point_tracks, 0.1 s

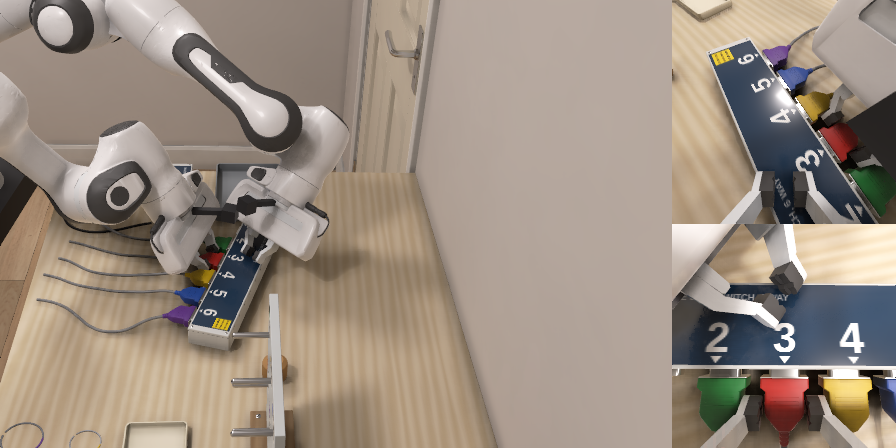R -233 58 1523, 46 77 44, -20 57 -80, 36. L -146 51 1503, -52 85 -3, -74 -43 51, 15. Camera 992, 7 -80 -59
0: (170.4, 203.0, 1.471)
1: (211.3, 245.9, 1.545)
2: (201.4, 264.3, 1.501)
10: (288.2, 194.0, 1.507)
11: (246.5, 246.9, 1.512)
12: (260.1, 255.7, 1.494)

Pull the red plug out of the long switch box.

0: (170.7, 203.5, 1.471)
1: (208.5, 252.2, 1.531)
2: (205.0, 258.8, 1.515)
10: (288.4, 198.5, 1.512)
11: (247.2, 251.4, 1.518)
12: (260.4, 260.0, 1.501)
